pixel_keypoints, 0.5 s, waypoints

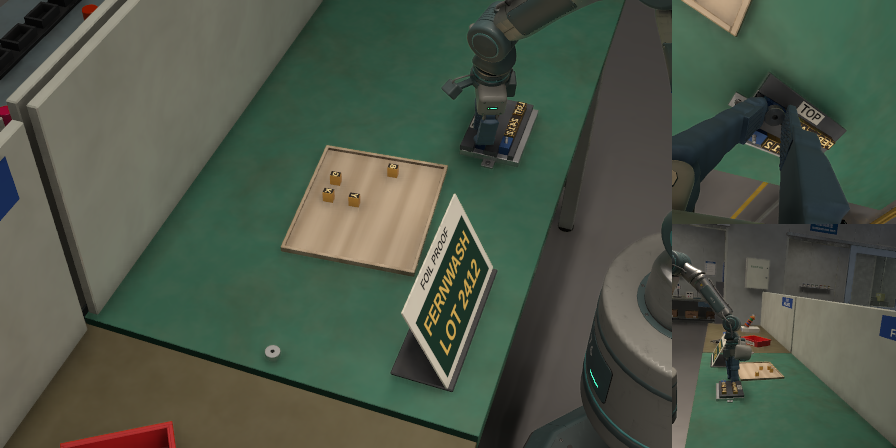R 270 -180 1849, 3 54 84, 0 -84 54, 22. Base. Camera 1225, -3 -71 -70

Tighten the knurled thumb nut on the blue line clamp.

R648290502645364503649344499 B500500500
